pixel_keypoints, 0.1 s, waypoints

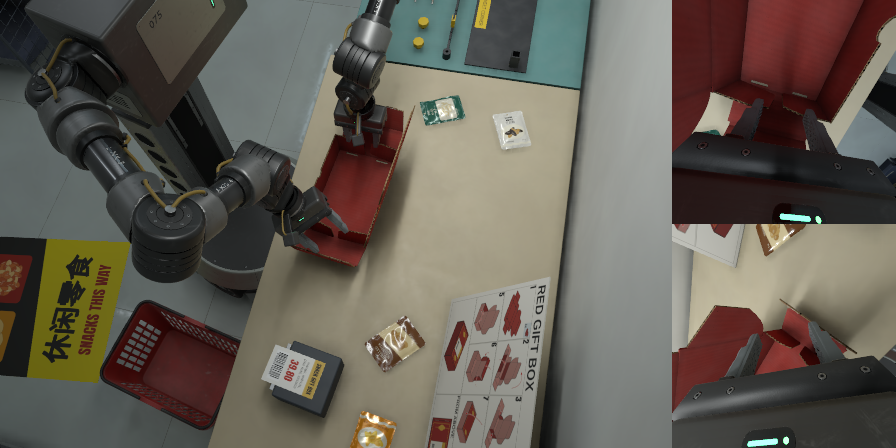R -17 27 1229, 55 49 68, -80 55 25, 66. L 63 -203 1398, 9 40 91, -96 -22 19, 57. Base. Camera 1288, -9 -39 -91

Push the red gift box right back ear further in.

R450533487496546500480597467 L522332507508368507542379506 B500500500
